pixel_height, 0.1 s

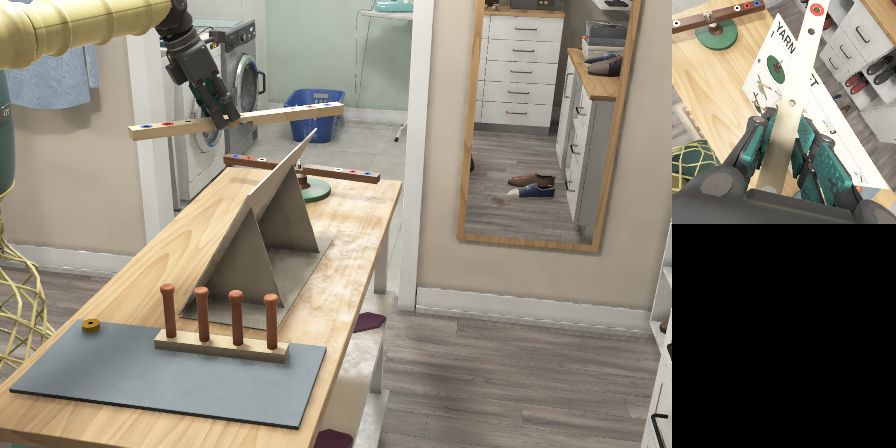R -217 371 1387, 38 90 20, 49 -1 -87, 30. Camera 715, 0 40 92, 100 -1 0

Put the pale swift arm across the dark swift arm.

R231113329501491500490
